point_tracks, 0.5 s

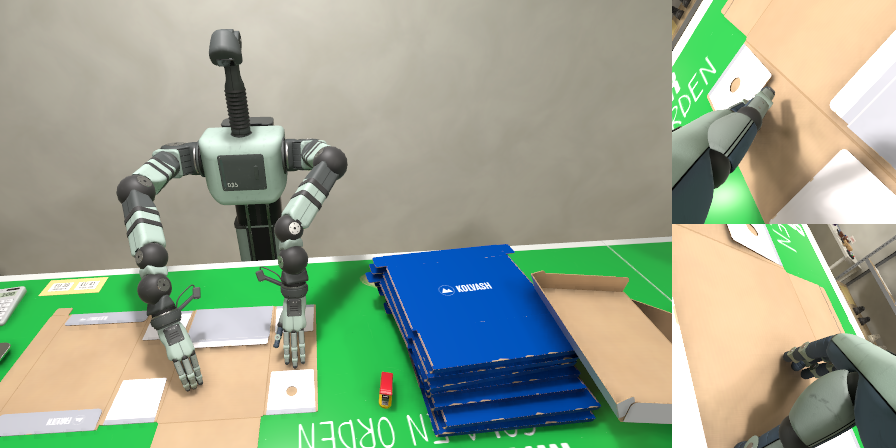R -335 331 906, 3 86 51, 57 40 -71, 81, tips 13 -8 103, 18 89 104, 3 90 105, -11 90 102. L -110 276 984, -2 69 72, -7 -72 69, 25, tips 46 -87 62, 22 -121 81, 4 -129 86, -15 -122 82. Base. Camera 766, -1 -85 -53
0: (177.7, 328.8, 0.845)
1: (183.6, 352.3, 0.942)
2: (196.9, 381.4, 0.870)
3: (0.013, -0.008, 0.103)
4: (0.018, 0.089, 0.104)
5: (0.003, 0.090, 0.105)
6: (-0.011, 0.090, 0.102)
10: (287.8, 307.3, 0.897)
11: (291.1, 324.7, 0.999)
12: (291.0, 341.2, 0.968)
13: (0.046, -0.087, 0.062)
14: (0.022, -0.121, 0.081)
15: (0.004, -0.129, 0.086)
16: (-0.015, -0.122, 0.082)
base: (0.000, 0.000, 0.000)

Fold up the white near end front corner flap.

0: (178.5, 332.6, 0.849)
1: (184.6, 355.7, 0.945)
2: (196.6, 382.2, 0.882)
3: (0.013, -0.005, 0.104)
5: (0.002, 0.084, 0.107)
10: (287.4, 307.1, 0.887)
11: (290.9, 328.4, 0.984)
12: (290.6, 344.3, 0.951)
15: (0.004, -0.127, 0.088)
